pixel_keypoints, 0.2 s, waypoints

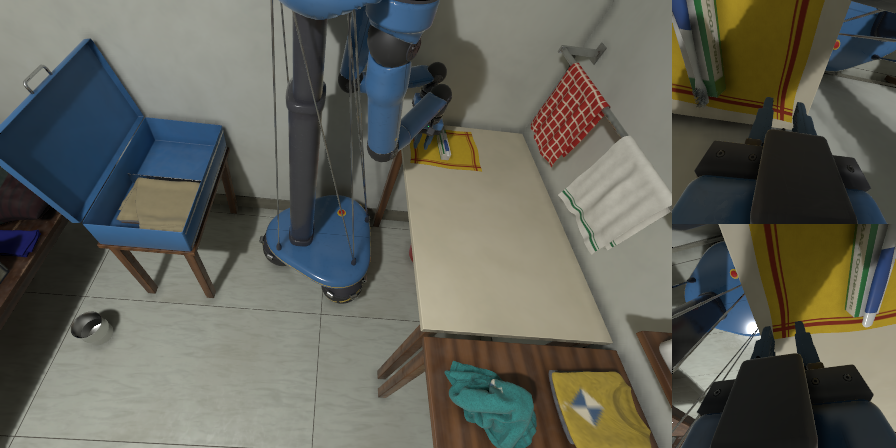R 342 -320 1344, -10 58 81, 99 9 6, 32. L 351 -435 1426, -11 58 81, -99 -9 -6, 30. Base. Camera 1215, 10 -58 -81

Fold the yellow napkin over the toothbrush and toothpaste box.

R591352515 L588318514573353513584355513 B500500500
